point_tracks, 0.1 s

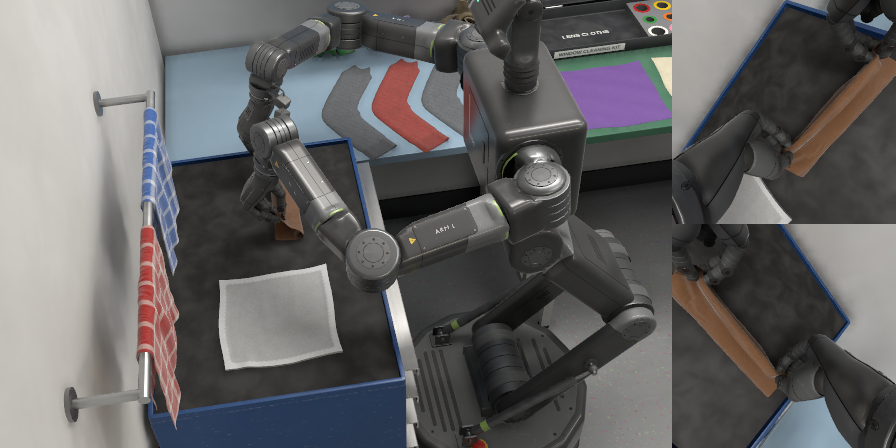R -138 -163 1933, 42 51 75, -82 56 7, 0, tips 16 44 123, 23 55 125, 5 54 124, -10 43 56, -22 42 51. L -117 -21 1796, 45 66 61, 88 -23 -41, 0, tips 16 -43 122, 24 -55 125, 6 -53 124, -10 -43 56, -22 -41 51. Base. Camera 2286, -6 -69 -72
0: (245.4, 116.5, 1.843)
1: (276.0, 146.8, 1.932)
2: (268.6, 152.0, 1.933)
3: (0.016, 0.044, 0.123)
4: (0.023, 0.055, 0.125)
5: (0.005, 0.054, 0.124)
6: (-0.010, 0.043, 0.056)
7: (-0.022, 0.042, 0.051)
10: (248.1, 172.4, 1.723)
11: (282.1, 211.6, 1.792)
12: (273.7, 213.9, 1.800)
13: (0.016, -0.043, 0.122)
14: (0.024, -0.055, 0.125)
15: (0.006, -0.053, 0.124)
16: (-0.010, -0.043, 0.056)
17: (-0.022, -0.041, 0.051)
base: (0.000, 0.000, 0.000)

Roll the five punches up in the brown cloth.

0: (237.6, 121.7, 1.849)
1: (270.6, 149.9, 1.938)
2: (263.4, 155.3, 1.940)
3: (0.017, 0.057, 0.117)
4: (0.022, 0.047, 0.122)
5: (0.005, 0.047, 0.120)
7: (-0.021, 0.042, 0.052)
10: (240.2, 177.0, 1.730)
11: (276.6, 215.3, 1.795)
12: (268.5, 217.8, 1.804)
13: (0.017, -0.056, 0.116)
14: (0.022, -0.047, 0.122)
15: (0.006, -0.046, 0.121)
16: (-0.011, -0.043, 0.056)
17: (-0.021, -0.041, 0.051)
